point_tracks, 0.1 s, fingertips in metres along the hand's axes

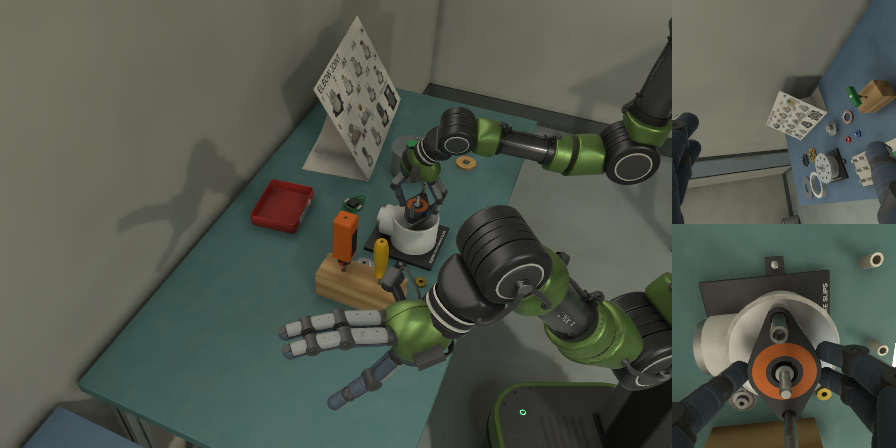R 188 -44 1397, 3 72 69, 91 26 -32, 52, tips 0 -35 146, 12 33 146, -12 33 147. L -19 162 658, -92 39 5, 30 62 72, 126, tips 0 75 145, 12 -74 147, -12 -74 147. Base. Camera 1888, 0 -72 -70
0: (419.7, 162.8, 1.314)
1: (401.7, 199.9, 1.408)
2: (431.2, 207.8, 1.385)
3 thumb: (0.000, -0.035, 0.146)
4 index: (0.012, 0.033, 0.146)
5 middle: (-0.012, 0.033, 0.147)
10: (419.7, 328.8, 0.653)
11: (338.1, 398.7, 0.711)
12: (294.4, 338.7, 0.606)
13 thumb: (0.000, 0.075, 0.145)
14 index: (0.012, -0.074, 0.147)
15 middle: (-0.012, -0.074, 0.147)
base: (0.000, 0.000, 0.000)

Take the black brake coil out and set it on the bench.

0: (419.7, 162.7, 1.314)
1: (405.1, 200.8, 1.405)
2: (427.8, 206.8, 1.388)
3 thumb: (0.000, -0.020, 0.141)
4 index: (0.012, 0.022, 0.144)
5 middle: (-0.012, 0.022, 0.144)
10: (419.6, 328.8, 0.653)
11: (338.2, 398.8, 0.711)
12: (294.4, 338.8, 0.606)
